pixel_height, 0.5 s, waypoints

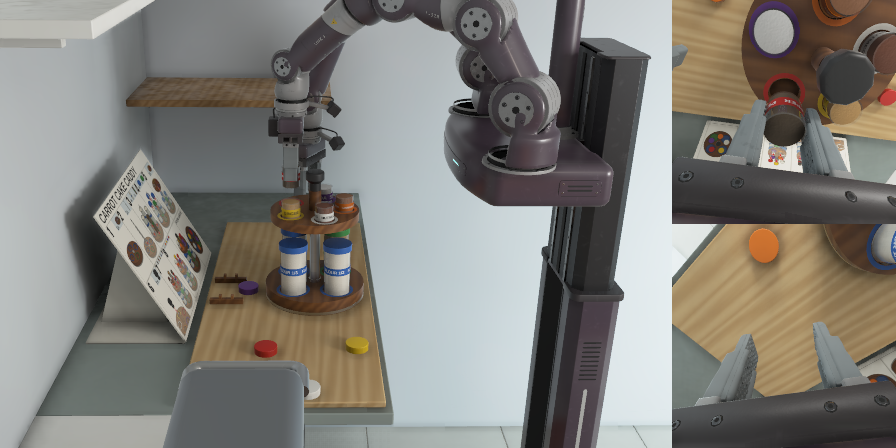R -59 628 1766, 0 100 0, -46 0 -89, 56. L -87 524 1589, -1 100 -1, 1 -1 -100, 36. Base. Camera 798, 0 37 93, 100 -1 0

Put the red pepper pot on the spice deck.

R305193162500500501500 L290174268500500500490
